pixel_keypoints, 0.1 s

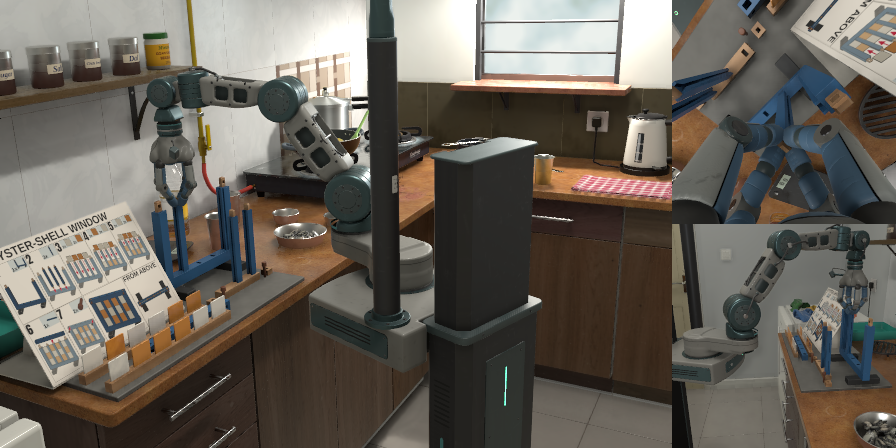R -389 -61 1845, 3 95 30, -87 -12 48, 8, tips 0 -13 157, 11 0 157, 0 14 158, -10 0 157. Base. Camera 1548, -4 -95 -30

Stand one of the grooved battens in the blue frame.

R336392501346464500336462501t500496500i504500500m500504500r496500500 B500500500
